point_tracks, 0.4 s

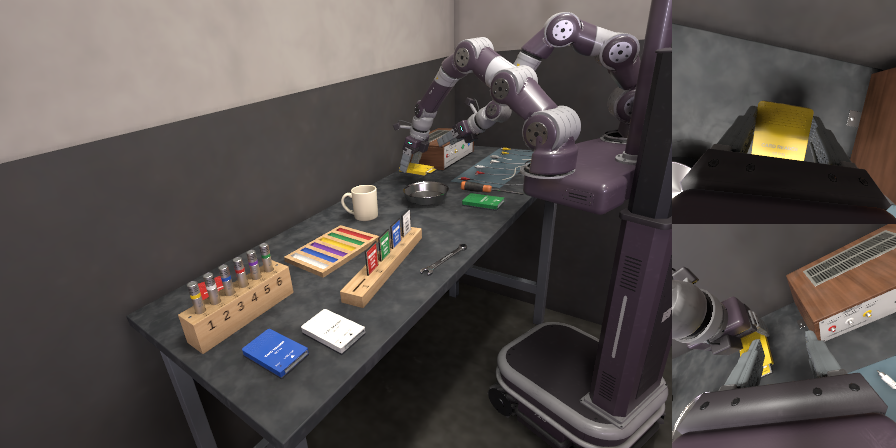R 411 -307 1496, -53 27 81, 79 -19 58, 59. L 280 -224 1545, -15 78 61, 65 -38 65, 71. Base. Camera 531, -12 -90 -41
0: (471.9, 125.0, 1.400)
1: (439.2, 140.9, 1.473)
2: (452.7, 139.4, 1.519)
10: (416.8, 135.8, 1.472)
11: (414.5, 161.1, 1.575)
12: (401.8, 168.0, 1.515)
base: (0.000, 0.000, 0.000)

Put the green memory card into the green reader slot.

0: (472.1, 122.9, 1.405)
1: (439.6, 133.7, 1.491)
2: (455.3, 144.6, 1.516)
10: (417.1, 147.2, 1.489)
11: (414.1, 171.7, 1.589)
12: (402.9, 178.2, 1.536)
